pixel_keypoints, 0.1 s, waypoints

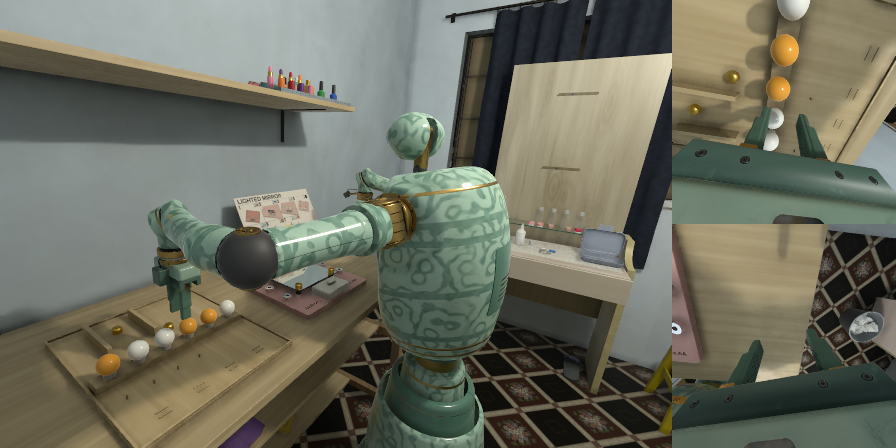R 115 13 1362, -5 96 26, 27 -24 93, 62. L -355 195 713, -5 97 25, 80 19 -56, 36. Base. Camera 500, 5 -97 -26

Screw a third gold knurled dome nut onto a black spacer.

R527462498523506498527499498 L339555497350634497337622497 B497550431
